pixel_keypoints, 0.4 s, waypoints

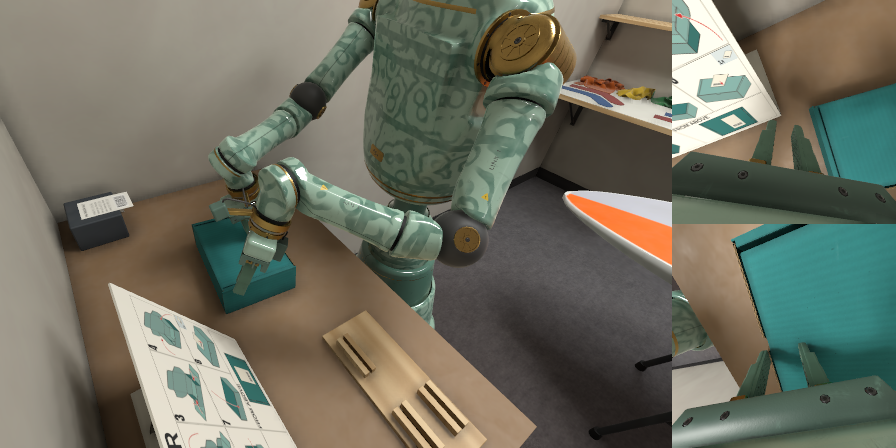R -182 14 848, 11 68 72, -85 45 -29, 40. L -173 107 644, -44 82 37, -8 -45 89, 22. Base. Camera 1422, 8 -78 -62

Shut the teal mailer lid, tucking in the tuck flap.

R404428481429483479402497478 L430502493 B500500500
